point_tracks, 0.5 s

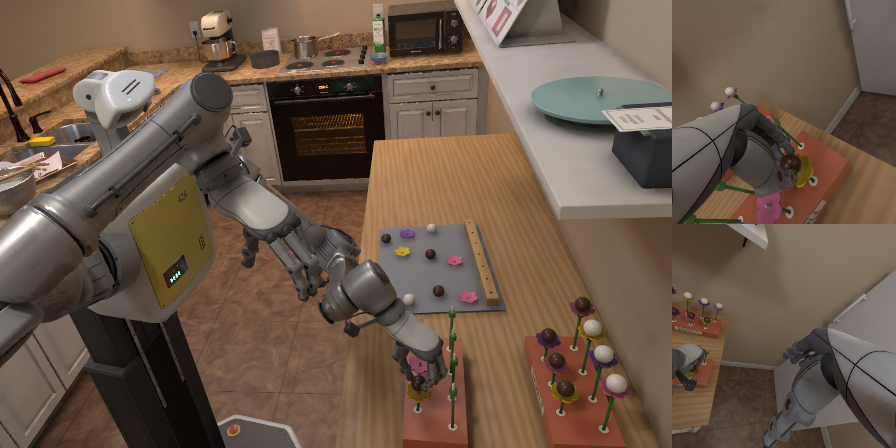R -78 65 721, 11 84 53, 80 24 -55, 104, tips 9 -10 133, 25 112 135, 7 113 135, -11 113 131. L 170 315 1021, 11 84 53, -87 -18 46, 19, tips 15 -30 134, 27 -65 136, 7 -66 135, -12 -47 60. Base. Camera 1776, -11 -84 -53
0: (265.6, 195.7, 0.658)
1: (250.2, 256.5, 0.755)
2: (314.4, 281.5, 0.687)
3: (0.009, -0.010, 0.133)
4: (0.025, 0.112, 0.135)
5: (0.007, 0.113, 0.135)
6: (-0.011, 0.113, 0.131)
10: (416.9, 335.3, 0.957)
11: (409.3, 374.8, 1.030)
12: (427.6, 381.0, 1.012)
13: (0.015, -0.030, 0.134)
14: (0.027, -0.065, 0.136)
15: (0.007, -0.066, 0.135)
16: (-0.012, -0.047, 0.060)
base: (0.000, 0.000, 0.000)

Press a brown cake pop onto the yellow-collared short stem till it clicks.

0: (265.7, 195.6, 0.658)
1: (250.2, 256.4, 0.755)
2: (314.4, 281.4, 0.688)
10: (417.1, 337.6, 0.961)
11: (413.0, 377.9, 1.030)
12: (424.4, 381.8, 1.019)
13: (0.012, -0.046, 0.129)
14: (0.024, -0.055, 0.133)
15: (0.006, -0.062, 0.133)
16: (-0.011, -0.046, 0.060)
